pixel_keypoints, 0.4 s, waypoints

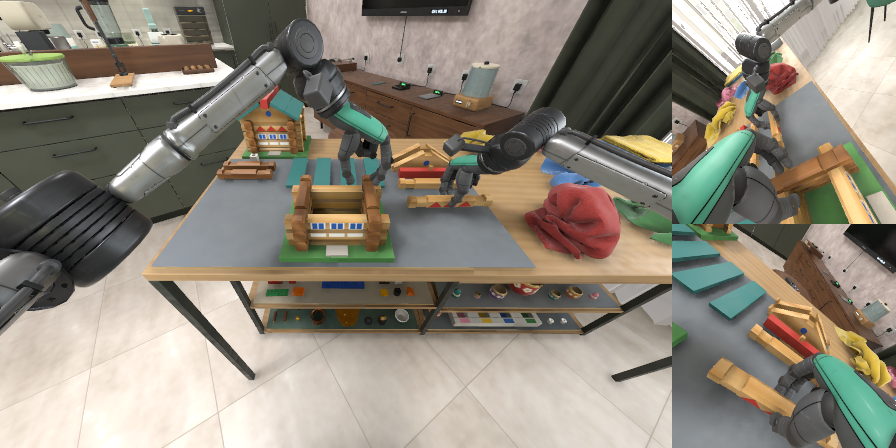R 278 -63 546, -1 73 68, 1 -68 73, 19, tips 15 30 124, 24 63 126, 6 64 125, -9 40 62, -21 39 57. L 52 -89 433, -1 72 69, -99 9 -11, 32, tips 15 -23 124, 24 -71 126, 6 -70 125, -10 -40 62, -22 -40 56. Base. Head 0 29. Camera 377, 0 -73 -68

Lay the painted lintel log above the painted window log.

R626344359606435390602426374t502516495i498489497m499492497r500500496l500501496 L483310512472418492499408523t500500500i500500500m500500500r500500503l500499501 E499500
